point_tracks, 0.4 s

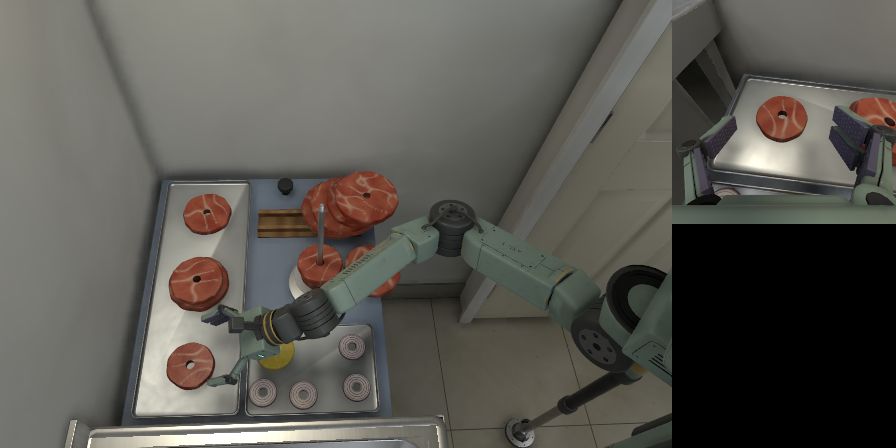R -245 248 1028, -84 37 39, -15 -86 49, 112. Base. Camera 1089, 4 -54 -84
0: (258.2, 332.6, 0.981)
1: (210.8, 384.1, 0.995)
2: (208.9, 318.1, 1.060)
base: (0.000, 0.000, 0.000)

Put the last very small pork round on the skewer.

0: (244.1, 339.4, 0.994)
1: (199.8, 390.4, 1.013)
2: (195.6, 324.4, 1.072)
